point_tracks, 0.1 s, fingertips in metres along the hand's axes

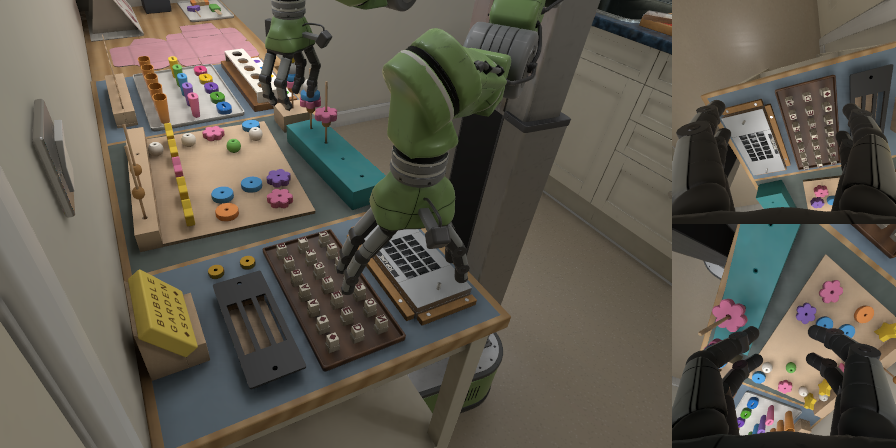R -87 -255 928, -2 78 62, -56 51 -66, 54, tips 19 -35 146, 18 35 146, -18 35 146, -18 -35 146. L 85 59 607, -2 77 64, -99 8 -13, 126, tips 18 74 147, 18 -74 147, -18 -74 147, -18 74 147. Base. Camera 576, 2 -77 -64
0: (288.6, 31.0, 0.853)
1: (302.4, 88.1, 0.952)
2: (279.2, 100.2, 0.903)
3 thumb: (0.019, -0.035, 0.146)
4 index: (0.018, 0.035, 0.146)
5 middle: (-0.018, 0.035, 0.146)
6 ring: (-0.018, -0.035, 0.146)
10: (412.6, 193.3, 0.530)
11: (345.3, 274.2, 0.597)
12: (454.8, 263.2, 0.616)
13 thumb: (0.018, 0.074, 0.147)
14 index: (0.018, -0.074, 0.147)
15 middle: (-0.018, -0.074, 0.147)
16 ring: (-0.018, 0.074, 0.147)
base: (0.000, 0.000, 0.000)

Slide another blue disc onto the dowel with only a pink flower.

0: (277.4, 48.9, 0.858)
1: (289.4, 103.5, 0.958)
2: (271.1, 117.7, 0.904)
10: (412.9, 192.9, 0.530)
11: (345.5, 273.8, 0.597)
12: (455.0, 262.8, 0.617)
